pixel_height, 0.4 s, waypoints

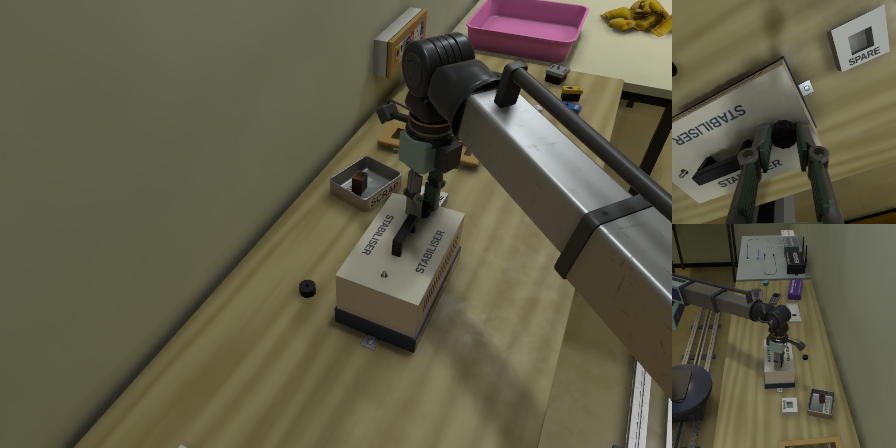R 120 517 620, 0 100 0, 79 0 62, 25. Camera 639, -2 67 75, 100 3 0

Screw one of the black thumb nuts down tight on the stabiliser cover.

R422203122500451500511
